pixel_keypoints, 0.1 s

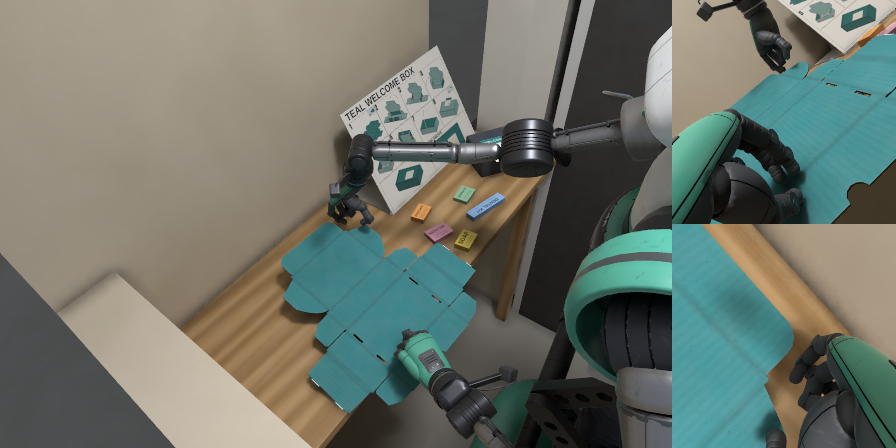R 48 3 1183, 41 76 50, -75 -3 66, 29, tips 16 17 107, 16 77 107, 6 44 74, -10 40 66, -21 39 60. L 165 262 989, -11 27 96, 43 88 -20, 11, tips 15 -35 124, 24 -61 126, 6 -60 125, -10 -40 66, -21 -39 60. Base. Camera 910, -13 -70 -70

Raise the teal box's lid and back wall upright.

R499447506t500500501i500500501m501500500r500500500l500499499 L596687501583702500574676502t500502500i500500500m500501500r500500500l500500500 B500500500
